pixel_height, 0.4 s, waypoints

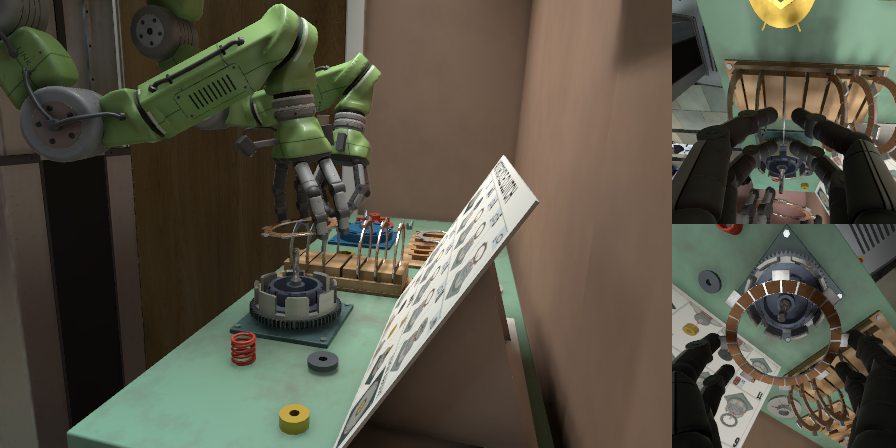R -32 155 683, 16 99 -1, -48 9 87, 118, tips 18 -67 147, 18 67 147, -18 62 149, -18 -62 148. L 6 175 863, -12 95 -29, 96 4 -28, 12, tips 18 14 146, 18 -14 146, -18 -14 147, -18 14 146. Base. Camera 306, 1 23 97, 100 -2 0

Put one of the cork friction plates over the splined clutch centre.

R306256096499501520485t500503501i500495501m500500500r500500500 L336209131500500500499t500500500i500500500m500501500r500500500
